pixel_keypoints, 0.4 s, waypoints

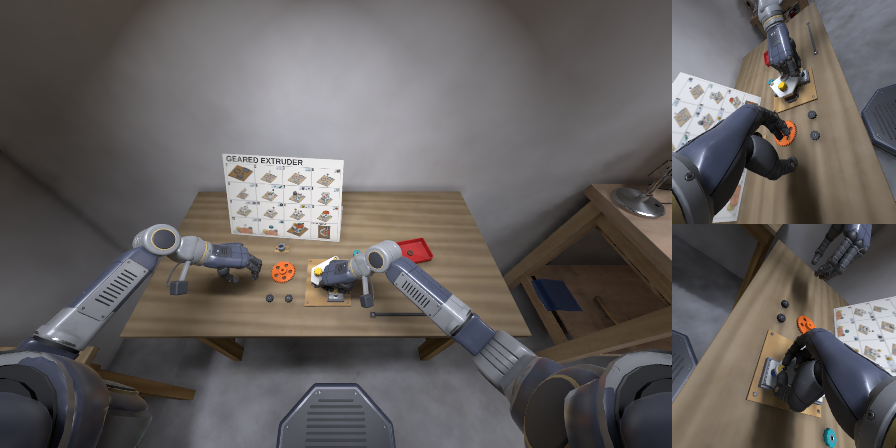R -2 205 721, 0 64 77, -99 -13 10, 3, tips 17 33 107, 18 58 108, 7 45 65, -11 42 57, -22 42 52. L -259 149 665, 1 64 77, -94 27 -22, 36, tips 15 -22 124, 23 -72 125, 6 -73 125, -10 -40 66, -22 -39 59. Base. Head 0 50. Camera 733, 0 -64 -77

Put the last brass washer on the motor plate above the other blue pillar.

R498570500503599499494597500t500496500i500506500m500500502r500500501l500500501 L393543500397583498420572501t500501500i500501500m500501500r500499500l501500500 B500500500
